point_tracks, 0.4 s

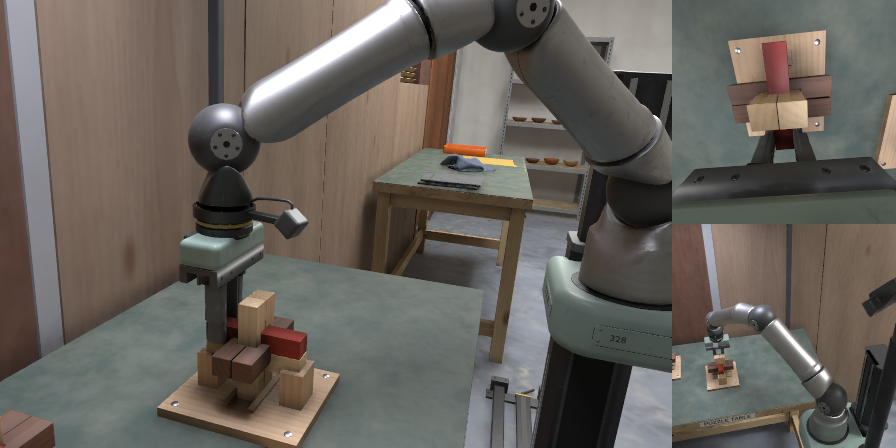R -134 123 623, -6 96 27, -31 24 -92, 22. Base. Camera 1227, 6 -96 -26
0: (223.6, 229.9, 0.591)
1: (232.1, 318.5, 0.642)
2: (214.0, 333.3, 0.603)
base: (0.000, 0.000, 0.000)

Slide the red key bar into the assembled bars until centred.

0: (222.8, 230.3, 0.592)
1: (226.8, 322.4, 0.634)
2: (218.3, 329.4, 0.615)
